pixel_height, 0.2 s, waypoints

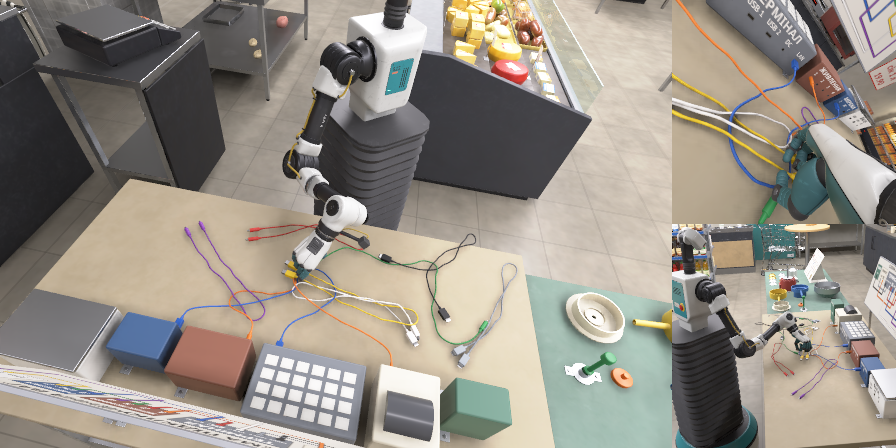R -21 898 591, -17 98 12, -58 0 -81, 4, tips 18 33 106, 18 61 108, 6 43 74, -10 40 64, -21 40 59. Base. Camera 910, 5 75 66, 100 -7 0

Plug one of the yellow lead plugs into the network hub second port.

R306268035504500507499t500500500i500499499m500500500r500500501l500499501 B500500500
